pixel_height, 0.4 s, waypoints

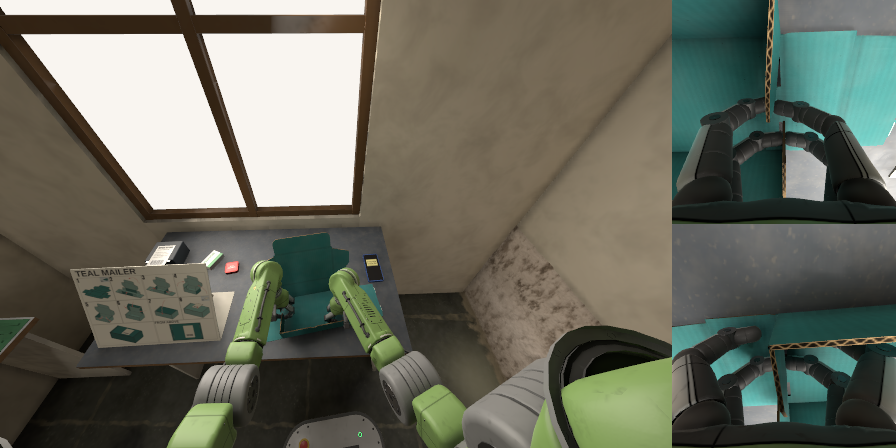R 25 864 361, 0 100 1, -99 0 -14, 44, tips 19 -30 130, 18 30 130, -18 7 129, -18 -7 129. L -210 842 366, 1 100 -4, -99 0 -14, 0, tips 18 -5 136, 18 -19 144, -18 -7 129, -18 8 130. Base. Camera 868, 0 71 71, 100 0 0

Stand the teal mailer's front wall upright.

R345316002499500500501t500500500i500500501m500493497r500507497 L284311025500500500500t500492493i500511495m500507497r500493497 B500500500
